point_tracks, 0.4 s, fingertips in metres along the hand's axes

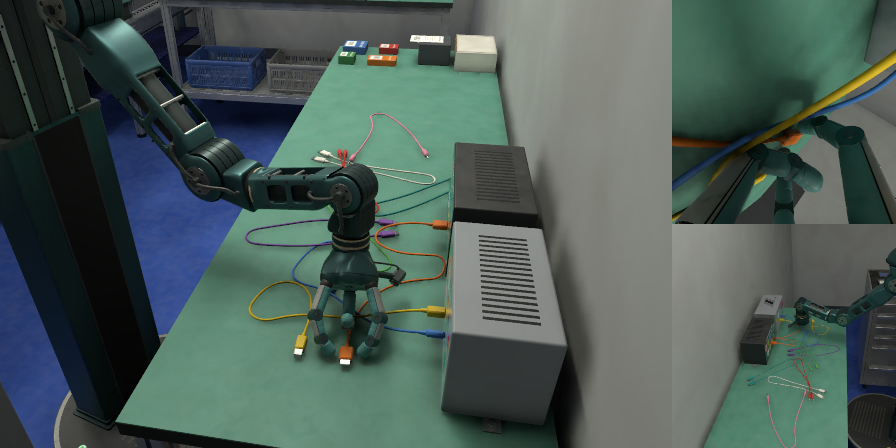R 16 188 855, -5 96 -26, -5 -27 -96, 40, tips 0 29 106, 24 14 152, -24 14 153. Base. Camera 1488, -1 -83 -56
0: (348.9, 268.9, 0.886)
1: (346.3, 347.6, 0.883)
2: (345.1, 345.5, 0.826)
3 thumb: (0.000, 0.029, 0.106)
4 index: (0.024, 0.014, 0.152)
5 middle: (-0.024, 0.014, 0.153)
base: (0.000, 0.000, 0.000)

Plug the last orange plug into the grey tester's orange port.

0: (348.9, 269.0, 0.886)
1: (346.0, 347.2, 0.871)
2: (345.3, 346.0, 0.839)
4 index: (0.009, 0.005, 0.152)
5 middle: (-0.009, 0.005, 0.152)
